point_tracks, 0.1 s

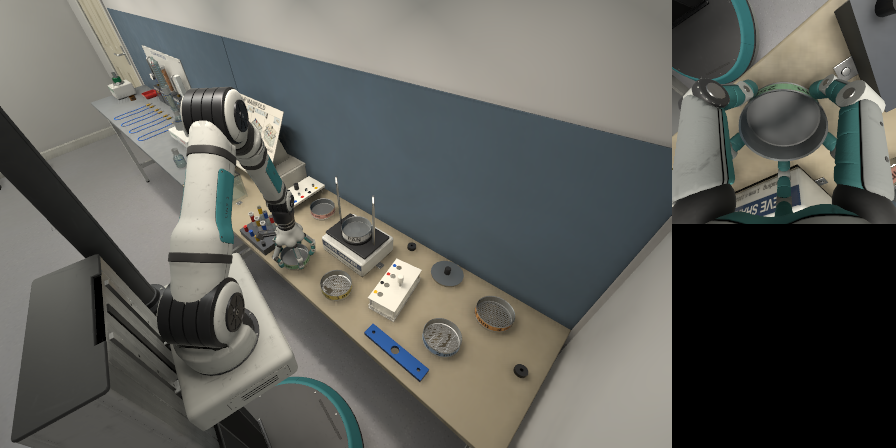R -149 110 1151, 9 72 69, 71 -53 46, 102, tips 0 -60 147, 55 -18 147, 34 47 147, -34 47 147, -56 -18 147. Base. Camera 1696, -9 -72 -69
0: (287.4, 230.2, 1.068)
1: (280.4, 263.3, 1.123)
2: (306.4, 244.1, 1.179)
3: (0.000, -0.060, 0.147)
4: (0.055, -0.018, 0.147)
5: (0.034, 0.047, 0.147)
6: (-0.034, 0.047, 0.147)
7: (-0.056, -0.018, 0.147)
base: (0.000, 0.000, 0.000)

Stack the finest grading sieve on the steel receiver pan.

0: (287.4, 230.1, 1.068)
1: (282.4, 261.7, 1.127)
2: (304.6, 245.4, 1.175)
3: (0.000, -0.050, 0.146)
4: (0.035, -0.011, 0.143)
5: (0.021, 0.030, 0.143)
6: (-0.022, 0.030, 0.143)
7: (-0.035, -0.011, 0.143)
